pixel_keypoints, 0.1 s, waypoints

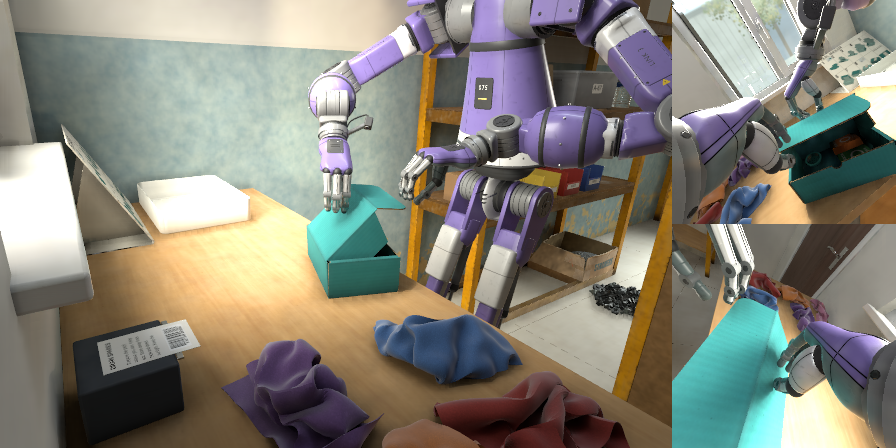R 10 -42 910, -2 94 33, 5 33 -94, 18, tips 15 31 124, 21 63 126, 4 63 125, -12 64 122. L 156 -60 876, -50 84 21, 82 37 44, 20, tips 15 -29 124, 21 -64 125, 4 -64 125, -12 -65 121. Base. Camera 1155, 2 -94 -33

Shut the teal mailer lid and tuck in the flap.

R505385499503466496504473503t500500500m500500500r499499500 L596375536574455528560444535t500499500i500501500m500501500r500501500 B500500500
